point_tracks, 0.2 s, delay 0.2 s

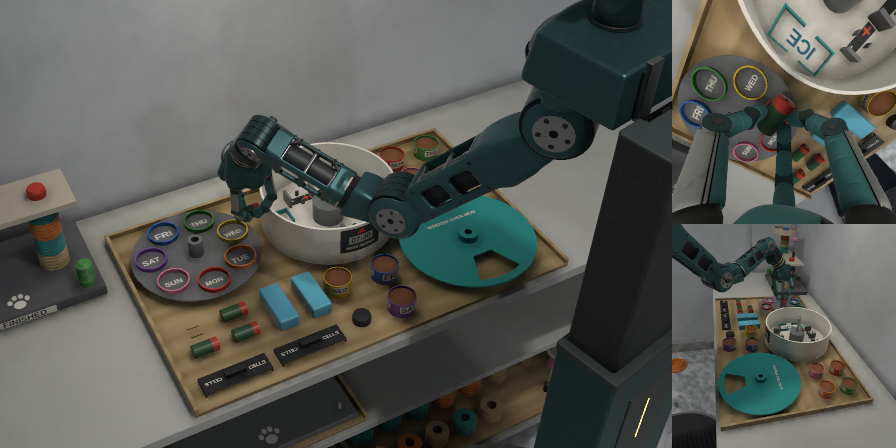R -166 -24 1823, 2 70 71, 58 57 -58, 19, tips 0 -31 155, 11 6 152, -8 5 153. Base. Camera 1333, 0 -74 -67
0: (243.3, 164.1, 1.737)
1: (243.5, 204.9, 1.834)
2: (254.2, 216.4, 1.811)
3: (0.000, -0.031, 0.155)
4: (0.011, 0.006, 0.152)
5: (-0.008, 0.005, 0.153)
base: (0.000, 0.000, 0.000)

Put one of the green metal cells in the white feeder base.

0: (277.9, 134.2, 1.800)
1: (276.0, 176.3, 1.894)
2: (282.4, 183.5, 1.880)
3: (0.000, -0.022, 0.153)
4: (0.009, 0.006, 0.151)
5: (-0.007, 0.004, 0.153)
